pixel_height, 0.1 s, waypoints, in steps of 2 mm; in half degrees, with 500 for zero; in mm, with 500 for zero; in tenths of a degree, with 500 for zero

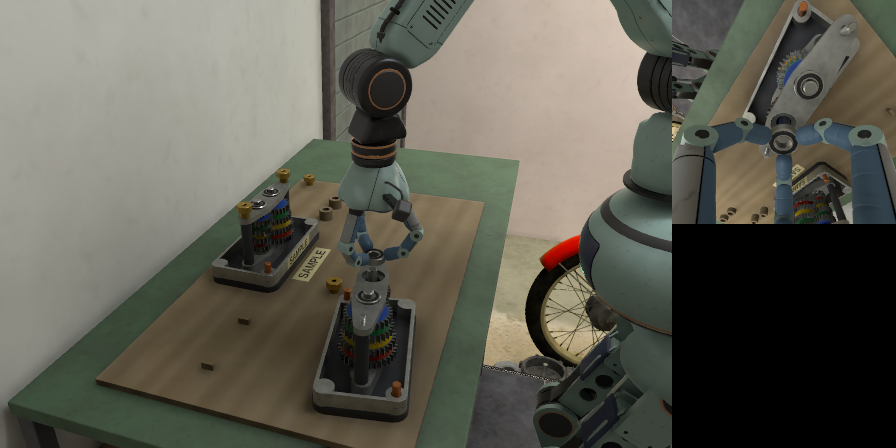R 49 426 731, 1 100 1, -98 1 18, 27, tips 0 -23 132, 19 11 132, -18 10 132. Base. Camera 1353, 0 45 89, 100 1 0

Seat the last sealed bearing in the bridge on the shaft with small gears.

R371269453497500500485t500519486i475486479m524486479 B500500500
